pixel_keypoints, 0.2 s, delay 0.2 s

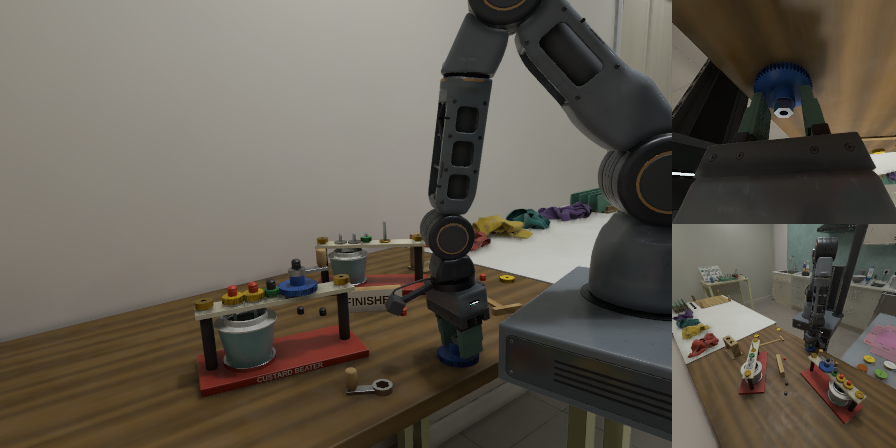R 206 193 707, 19 95 23, -35 -16 92, 39. Base. Camera 365, -6 -98 -19

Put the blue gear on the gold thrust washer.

R614572500630680515616666486 B500500500
